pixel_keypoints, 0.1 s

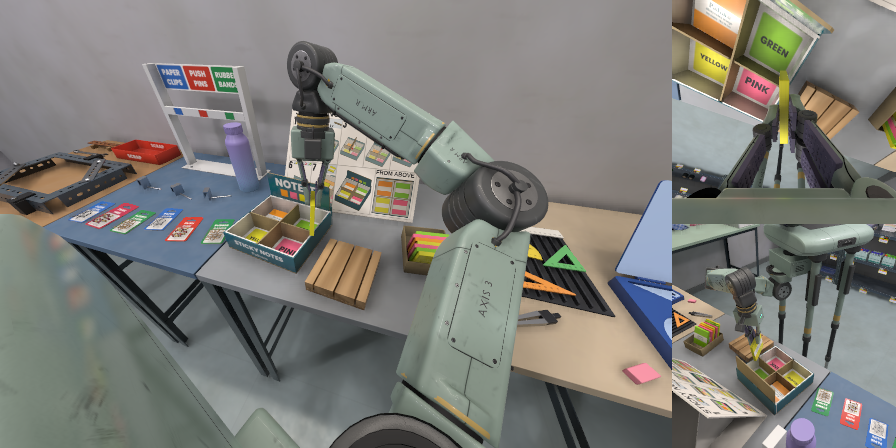R -54 -63 520, -6 85 52, 99 1 10, 10. Base. Camera 443, 0 -77 -64

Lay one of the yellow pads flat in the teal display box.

R449379512446459499456457512 B500500500
